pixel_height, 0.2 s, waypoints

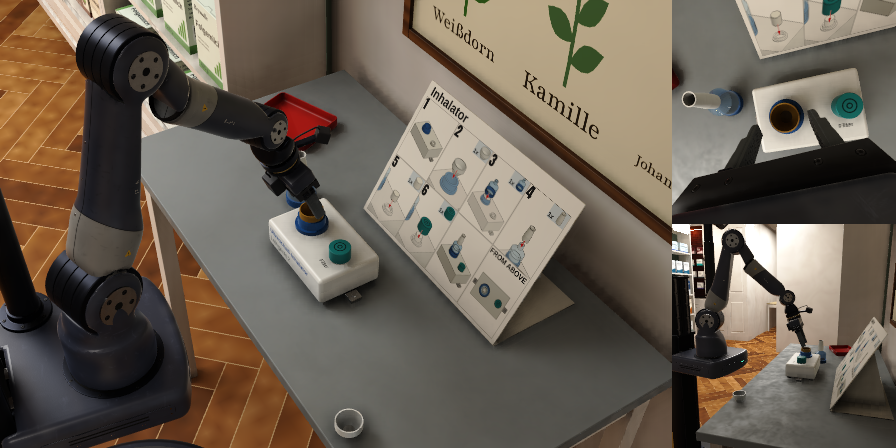R -54 1084 1227, 30 93 22, 60 0 -80, 68. Camera 1217, 0 68 73, 100 0 0

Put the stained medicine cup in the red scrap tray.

R309205116499500500500
